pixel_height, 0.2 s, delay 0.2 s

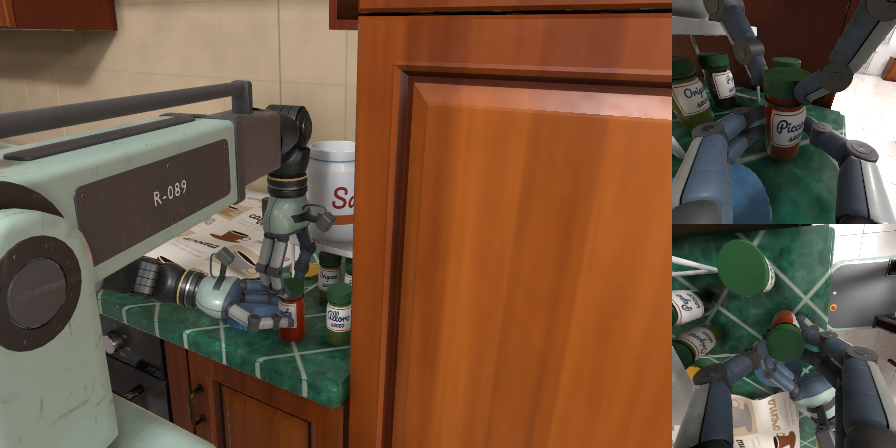R -69 365 738, 0 100 0, -53 0 -85, 31, tips 0 -24 145, 12 26 146, -12 22 145. L -72 418 736, 97 18 -13, -13 0 -99, 35, tips 0 26 145, 12 -25 146, -12 -25 147. Camera 461, 0 34 94, 100 -1 0

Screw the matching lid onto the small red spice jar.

R291282093500569500485t500522491i500481494m500486495 L287313039500500501485t500478491i500519494m500519494
